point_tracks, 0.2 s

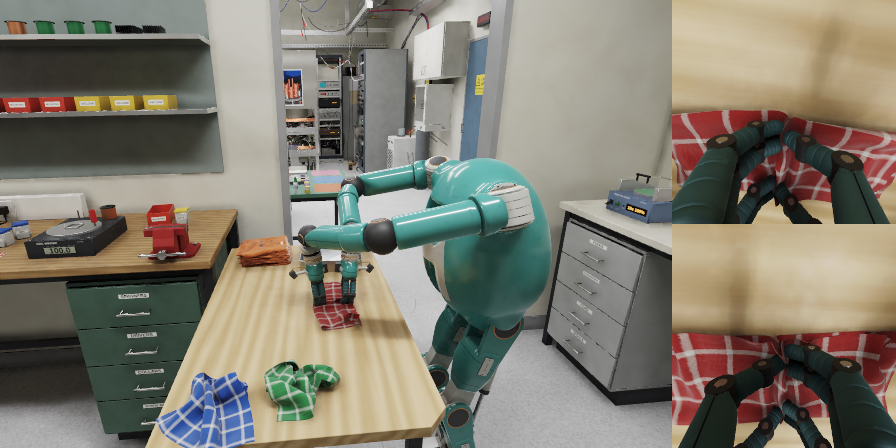R 32 254 1285, -8 96 28, 18 29 -94, 0, tips 0 -6 141, 12 8 144, -12 8 144. L -55 258 1277, 13 94 32, -17 -29 94, 0, tips 0 7 142, 12 -9 144, -12 -8 144. Base. Camera 668, -2 -95 -32
0: (347.8, 265.5, 1.252)
1: (343.8, 297.1, 1.295)
2: (345.1, 299.9, 1.276)
3: (0.000, -0.006, 0.141)
4: (0.012, 0.008, 0.144)
5: (-0.012, 0.008, 0.144)
10: (313.5, 267.8, 1.240)
11: (318.3, 298.8, 1.287)
12: (319.1, 301.7, 1.268)
13: (0.000, 0.007, 0.142)
14: (0.012, -0.009, 0.144)
15: (-0.012, -0.008, 0.144)
base: (0.000, 0.000, 0.000)

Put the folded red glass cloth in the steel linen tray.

0: (348.0, 265.3, 1.253)
1: (344.1, 296.9, 1.296)
2: (345.3, 299.8, 1.277)
3: (0.000, 0.015, 0.129)
4: (0.012, -0.010, 0.135)
5: (-0.012, -0.011, 0.135)
10: (313.3, 267.7, 1.239)
11: (318.1, 298.7, 1.287)
12: (318.9, 301.6, 1.268)
13: (0.000, -0.016, 0.128)
14: (0.012, 0.009, 0.135)
15: (-0.012, 0.012, 0.134)
